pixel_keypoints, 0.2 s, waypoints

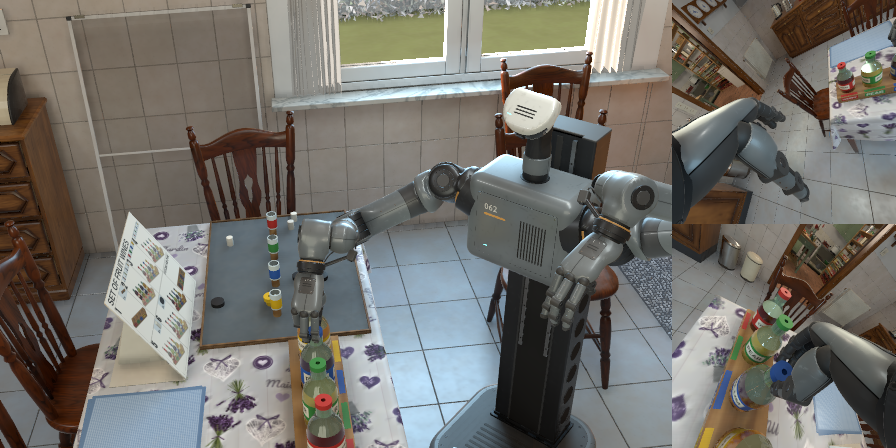R -49 246 1707, 4 85 52, -22 51 -83, 26, tips 16 22 123, 25 65 125, 6 64 124, -14 43 57. L 430 142 1367, 3 85 53, 78 -35 52, 96, tips 17 13 122, 29 -106 123, 6 -107 125, -18 -107 121. Base. Camera 1321, -4 -85 -53

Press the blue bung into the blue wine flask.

R475597500479654497476667504t502519496i500490497m500491497r500500500 L741533500751596500712634500 B500500500
